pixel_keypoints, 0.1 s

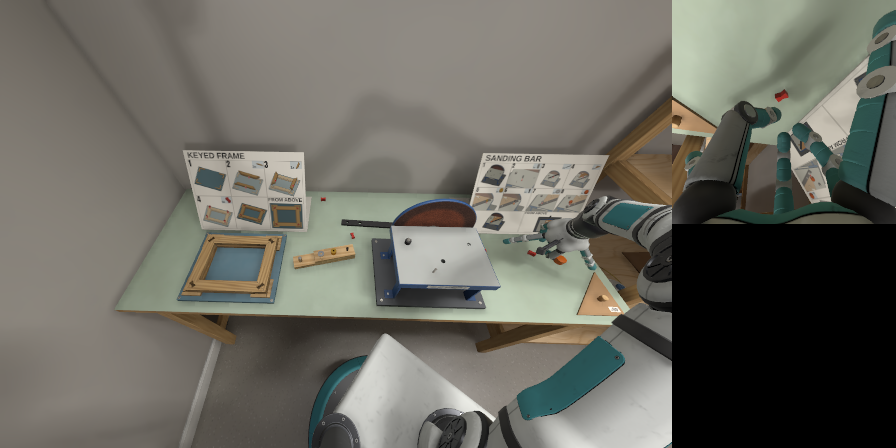R 698 69 747, 25 36 90, 42 -88 23, 23, tips 0 -19 147, 113 -36 129, 11 15 146, -12 16 147, -113 -36 129. Base. Camera 735, 0 -60 -80

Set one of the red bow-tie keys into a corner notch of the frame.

R734516514707543510711523512t500500500i500500500m501500500r500500500l500500500 B500500500
